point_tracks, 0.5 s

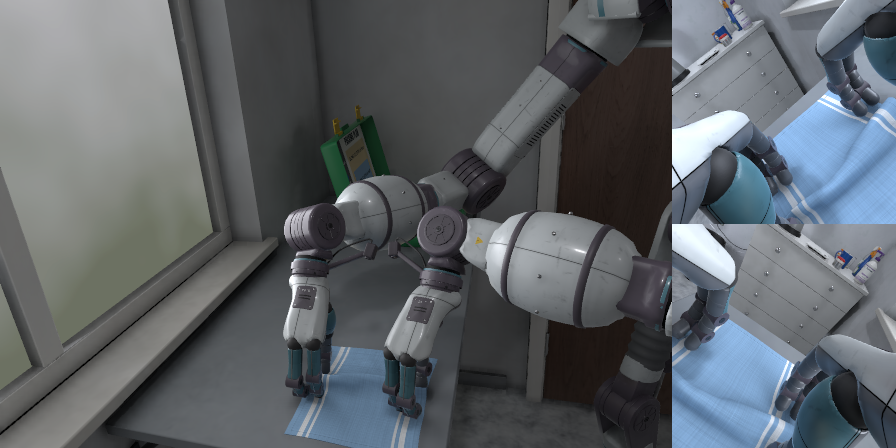R -30 257 837, 9 93 36, -29 37 -88, 36, tips 21 26 154, 30 82 155, 6 82 154. L 121 264 782, 9 93 37, 52 -36 77, 37, tips 21 -27 153, 30 -84 154, 6 -83 154. Base. Camera 560, -9 -93 -36
0: (309.3, 314.6, 0.793)
1: (322.2, 365.6, 0.861)
2: (311.5, 387.1, 0.812)
3: (0.021, 0.026, 0.154)
4: (0.030, 0.082, 0.155)
5: (0.006, 0.082, 0.154)
10: (408.9, 326.0, 0.738)
11: (418.8, 380.0, 0.804)
12: (404.3, 402.3, 0.760)
13: (0.021, -0.027, 0.153)
14: (0.030, -0.084, 0.154)
15: (0.006, -0.083, 0.154)
base: (0.000, 0.000, 0.000)

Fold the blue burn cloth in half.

0: (309.2, 318.0, 0.795)
1: (320.3, 372.3, 0.854)
2: (313.4, 386.3, 0.822)
3: (0.022, 0.037, 0.153)
4: (0.030, 0.072, 0.155)
5: (0.006, 0.073, 0.154)
10: (408.7, 329.2, 0.739)
11: (416.8, 386.1, 0.799)
12: (406.2, 402.5, 0.767)
13: (0.021, -0.035, 0.153)
14: (0.030, -0.076, 0.154)
15: (0.006, -0.075, 0.154)
